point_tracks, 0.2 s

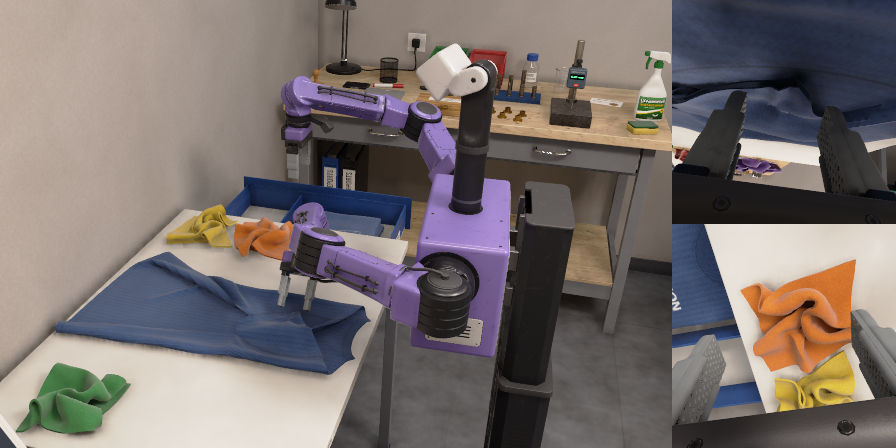R -102 -158 1990, -2 89 46, -27 44 -86, 94. L -100 192 1739, -19 96 -22, 96 13 -24, 54. Base. Camera 1159, 2 -89 -46
0: (297.8, 124.5, 1.934)
1: (304.4, 158.4, 2.038)
2: (291.6, 173.7, 1.941)
10: (303.1, 254.6, 1.765)
11: (307.9, 305.3, 1.730)
12: (278.8, 300.4, 1.748)
base: (0.000, 0.000, 0.000)

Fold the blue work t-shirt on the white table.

0: (297.8, 124.3, 1.933)
1: (304.4, 158.2, 2.037)
2: (291.6, 173.6, 1.940)
10: (299.0, 242.2, 1.731)
11: (307.3, 294.6, 1.712)
12: (274.8, 289.2, 1.731)
